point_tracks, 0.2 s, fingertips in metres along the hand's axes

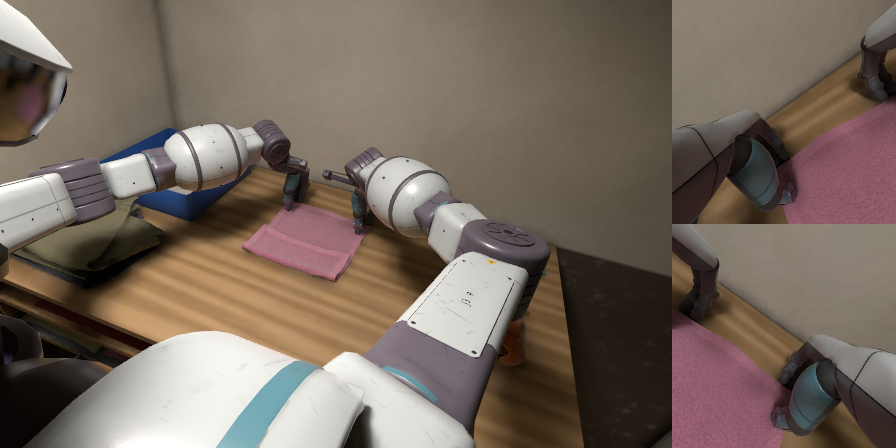R 75 -3 1147, -8 84 54, 34 -49 80, 41, tips 21 27 153, 30 88 154, 6 89 154. L -128 -71 1210, -11 84 53, -39 46 -80, 40, tips 21 -28 153, 30 -88 154, 6 -88 154. Base. Camera 683, 9 -81 -58
0: (365.9, 185.0, 1.082)
1: (357.7, 227.1, 1.122)
2: (363.7, 216.9, 1.171)
3 thumb: (0.021, 0.027, 0.153)
4 index: (0.030, 0.088, 0.154)
5 middle: (0.006, 0.089, 0.154)
10: (295.5, 163.7, 1.146)
11: (288.4, 203.9, 1.186)
12: (297.8, 195.8, 1.234)
13 thumb: (0.021, -0.028, 0.153)
14 index: (0.030, -0.088, 0.154)
15 middle: (0.006, -0.088, 0.154)
base: (0.000, 0.000, 0.000)

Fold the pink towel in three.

0: (365.7, 186.2, 1.084)
1: (357.9, 227.6, 1.127)
2: (363.3, 218.5, 1.171)
3 thumb: (0.022, 0.033, 0.153)
4 index: (0.030, 0.085, 0.154)
5 middle: (0.006, 0.087, 0.154)
10: (295.6, 164.5, 1.148)
11: (288.4, 204.6, 1.188)
12: (297.8, 196.6, 1.236)
13 thumb: (0.021, -0.027, 0.153)
15 middle: (0.006, -0.089, 0.154)
